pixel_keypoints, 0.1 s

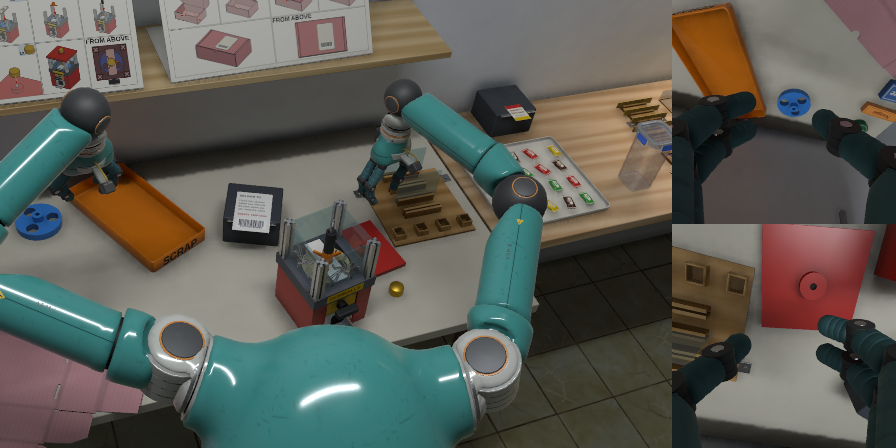R 96 -71 1723, -12 70 70, -77 37 -51, 47, tips 0 -33 145, 12 32 147, -12 32 147. L -432 -61 1441, -26 45 85, -81 38 -45, 40, tips 0 29 145, 12 -28 146, -12 -28 146. Base. Camera 1318, 12 -70 -70

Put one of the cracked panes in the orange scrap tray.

R555381500556440499534455501t500500500i500500500m500500500 L268381511253449510288428510t500500500i500499500m500499500 B500500500
